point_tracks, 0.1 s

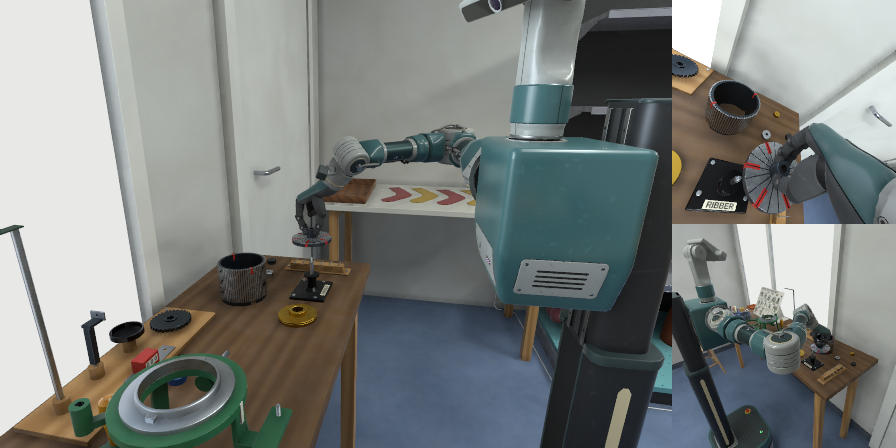R -65 15 1025, 0 96 29, -87 -15 46, 12, tips 15 32 124, 24 57 125, 7 61 126, -10 43 56, -22 42 51. Base. Camera 469, 0 -96 -29
0: (309.4, 183.0, 0.990)
1: (315.4, 229.6, 1.018)
2: (304.8, 227.7, 1.033)
3: (0.015, 0.032, 0.124)
4: (0.024, 0.057, 0.125)
5: (0.007, 0.061, 0.126)
6: (-0.010, 0.043, 0.056)
7: (-0.022, 0.042, 0.051)
base: (0.000, 0.000, 0.000)

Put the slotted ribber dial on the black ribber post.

0: (308.9, 184.7, 0.967)
1: (313.1, 232.0, 0.997)
2: (306.3, 230.7, 1.007)
3: (0.018, 0.054, 0.116)
4: (0.021, 0.046, 0.121)
5: (0.006, 0.050, 0.120)
7: (-0.021, 0.042, 0.051)
